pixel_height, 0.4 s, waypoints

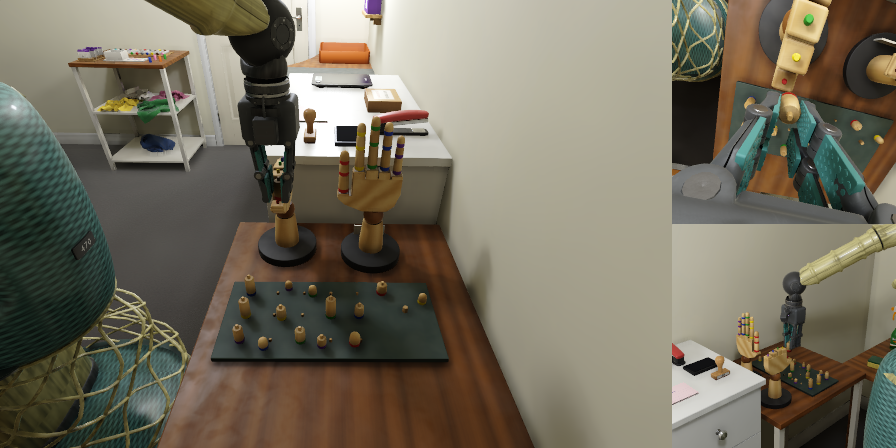R -93 293 512, 1 100 0, 100 -1 -3, 18. Base. Camera 506, 1 58 81, 100 -2 0

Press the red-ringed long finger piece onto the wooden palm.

R271185211500500500482 B500500500
